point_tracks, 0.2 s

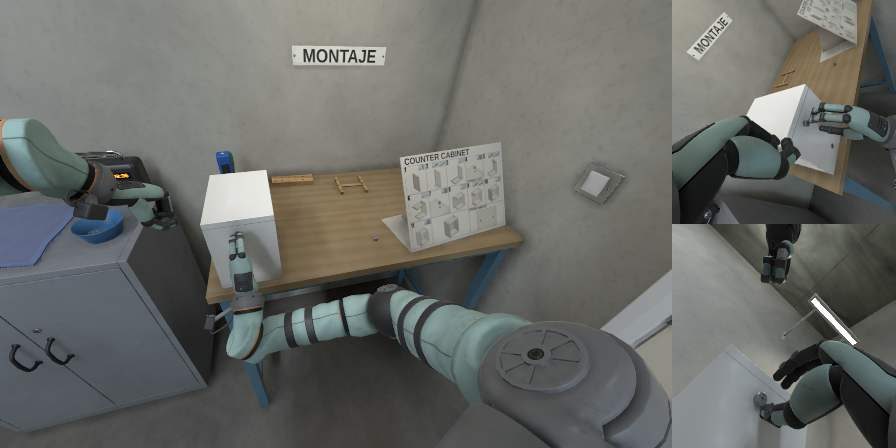R -219 46 587, -28 -62 73, 14 -78 -60, 28, tips 12 18 105, 20 58 106, 5 58 105. L -306 12 463, -2 78 62, -36 58 -73, 0, tips 29 -54 86, 18 -35 53, 4 -34 54. Base. Head -35 35. Camera 583, 3 -79 -61
0: (238.0, 285.8, 0.499)
1: (238.2, 251.0, 0.602)
2: (236.4, 235.3, 0.573)
3: (0.012, 0.018, 0.105)
4: (0.020, 0.058, 0.106)
5: (0.005, 0.058, 0.105)
10: (130.3, 167.7, 0.388)
11: (157.2, 233.1, 0.456)
12: (166.7, 226.3, 0.470)
13: (0.029, -0.054, 0.086)
14: (0.018, -0.035, 0.053)
15: (0.004, -0.034, 0.054)
base: (0.000, 0.000, 0.000)
head: (-0.614, 0.612)

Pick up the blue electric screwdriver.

0: (237.9, 288.8, 0.493)
1: (238.1, 252.7, 0.594)
2: (236.3, 237.6, 0.567)
3: (0.012, 0.020, 0.105)
10: (130.3, 167.6, 0.388)
11: (157.1, 233.1, 0.455)
12: (166.6, 226.3, 0.470)
14: (0.018, -0.035, 0.054)
15: (0.005, -0.034, 0.053)
head: (-0.612, 0.613)
